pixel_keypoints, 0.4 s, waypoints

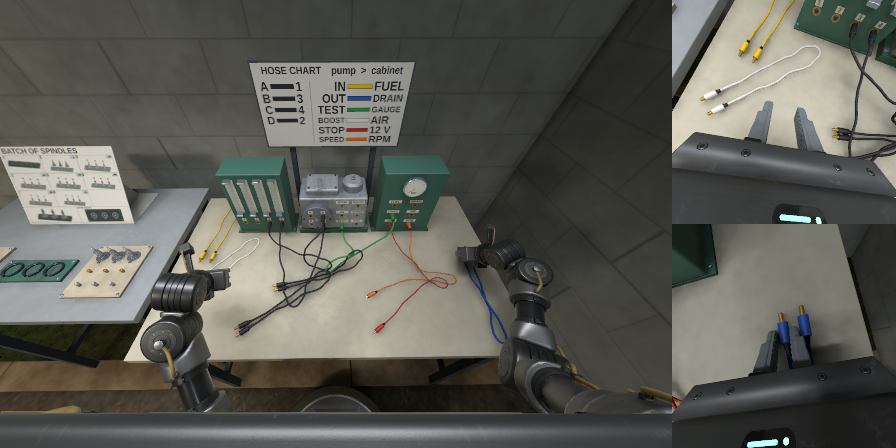R 475 111 843, -1 12 99, 100 0 1, 18. L -342 146 646, -18 6 98, 98 -8 18, 31. Base. Head 0 48. Camera 718, 0 -67 -74

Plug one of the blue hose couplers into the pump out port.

R646541491622542492628541492 L364587500 B500500500
